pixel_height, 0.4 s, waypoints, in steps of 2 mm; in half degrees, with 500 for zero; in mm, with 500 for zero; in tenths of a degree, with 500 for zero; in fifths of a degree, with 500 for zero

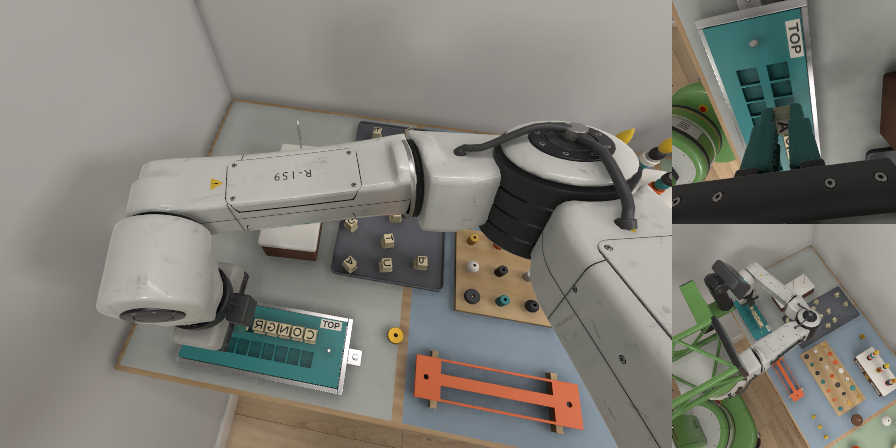R -145 477 76, 0 100 0, 17 0 99, 15. Base. Head 11 64. Camera 1350, 0 90 43, 100 0 0

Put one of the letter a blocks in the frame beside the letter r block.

R240320428500500500493 B500500500 E501500
